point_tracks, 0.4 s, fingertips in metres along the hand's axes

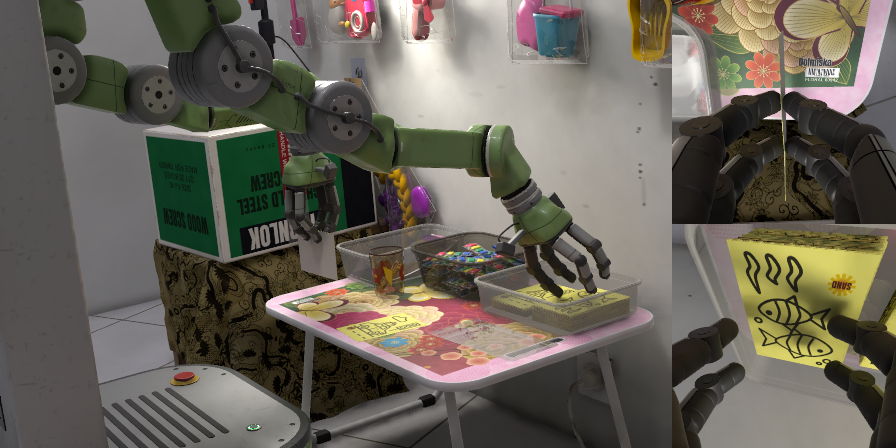R 380 88 1590, 58 79 19, -45 12 88, 60, tips 18 -38 146, 18 38 147, -18 38 146, -18 -38 146. L -38 16 1876, 10 97 21, -86 19 -48, 0, tips 18 6 148, 18 -9 149, -18 -6 149, -18 9 149. Camera 822, -10 -97 -21
0: (536.1, 218.6, 1.567)
1: (595.3, 277.5, 1.554)
2: (561.3, 281.2, 1.625)
3 thumb: (0.018, -0.038, 0.146)
4 index: (0.018, 0.038, 0.147)
5 middle: (-0.018, 0.038, 0.146)
6 ring: (-0.018, -0.038, 0.146)
10: (307.2, 167.8, 1.850)
11: (309.5, 232.9, 1.871)
12: (318.9, 230.7, 1.880)
13 thumb: (0.018, 0.006, 0.148)
14 index: (0.018, -0.009, 0.149)
15 middle: (-0.018, -0.006, 0.149)
16 ring: (-0.018, 0.009, 0.149)

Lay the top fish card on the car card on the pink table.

0: (528.8, 219.5, 1.576)
1: (591.0, 276.6, 1.556)
2: (554.1, 282.7, 1.635)
3 thumb: (0.019, -0.044, 0.146)
4 index: (0.018, 0.042, 0.147)
5 middle: (-0.018, 0.042, 0.146)
6 ring: (-0.018, -0.042, 0.146)
10: (307.5, 167.9, 1.851)
11: (309.7, 233.0, 1.871)
12: (319.1, 230.9, 1.880)
13 thumb: (0.018, -0.004, 0.144)
14 index: (0.018, 0.005, 0.143)
15 middle: (-0.018, 0.006, 0.143)
16 ring: (-0.018, -0.004, 0.143)
